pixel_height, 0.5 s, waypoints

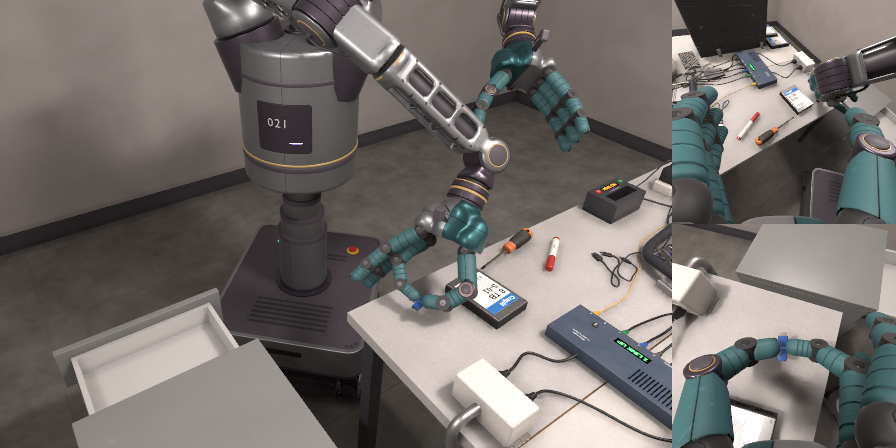R 181 760 803, -43 69 -58, -80 1 60, 8, tips 0 -21 208, 37 137 226, 0 15 211, -37 137 226. L 452 505 1138, -8 48 -87, -99 -17 0, 202, tips 0 120 232, 37 -117 234, 0 -117 234, -37 -117 234. Camera 1052, 1 57 82, 100 -1 0

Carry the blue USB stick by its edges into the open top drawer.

R360297320498496503492t500505497i500489506m500492496r500489506 L525124548500500500500i500500500m500500500r500500500
